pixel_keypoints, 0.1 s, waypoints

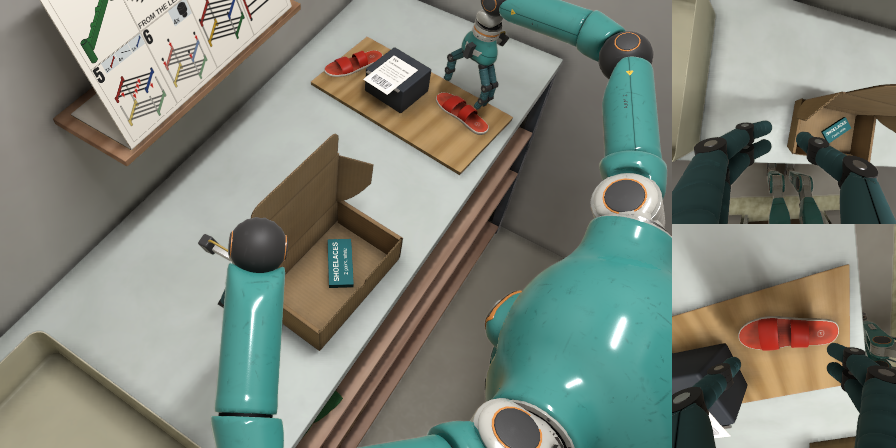R 305 -320 1561, -15 64 75, 61 66 -44, 95, tips 0 -57 146, 12 55 147, -12 56 147. L -138 98 1041, -18 30 94, 50 -79 35, 26, tips 0 22 145, 12 -21 147, -12 -21 147. Base. Camera 1195, 0 -57 -82

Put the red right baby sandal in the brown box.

R642241509612286507642324510t500500500i500500500m500500500 L416564500419575500405607501t500500500i500500500m500501500 B500500500
